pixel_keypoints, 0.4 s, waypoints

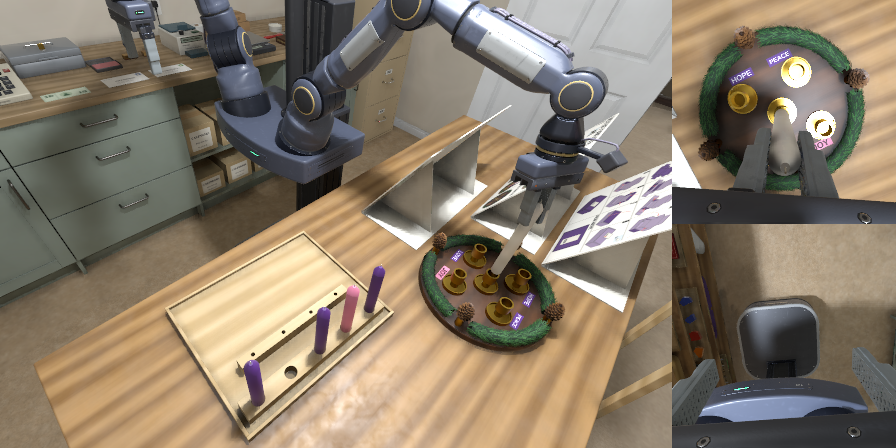R -441 -376 775, -9 71 70, -71 -53 46, 110. L 368 -13 637, -2 85 53, -95 15 -27, 21. Base. Camera 643, 9 -71 -69

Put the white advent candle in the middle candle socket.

R290162500321268500296242500 L712408514685498517693495508 B500500500
